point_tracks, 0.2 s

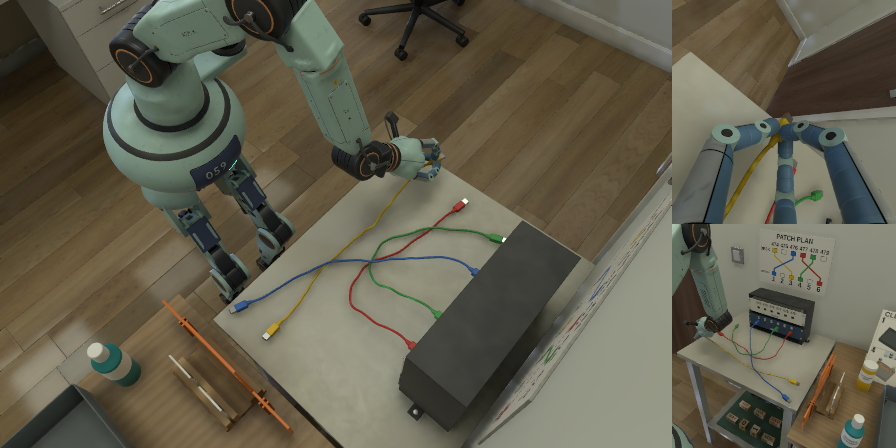R 219 -148 1182, 71 -8 70, 68 28 -67, 5, tips 0 -14 145, 3 2 141, -11 9 146. Base. Camera 1016, -5 -51 -86
0: (398.7, 156.7, 1.098)
1: (427.8, 156.3, 1.190)
2: (436.9, 158.5, 1.173)
3: (0.000, -0.014, 0.145)
4: (0.003, 0.002, 0.141)
5: (-0.011, 0.009, 0.146)
base: (0.000, 0.000, 0.000)

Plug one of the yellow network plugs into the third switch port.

0: (396.4, 156.6, 1.092)
1: (431.5, 160.6, 1.175)
2: (437.9, 163.2, 1.160)
3: (0.000, 0.001, 0.137)
4: (-0.005, -0.002, 0.136)
5: (0.004, -0.006, 0.134)
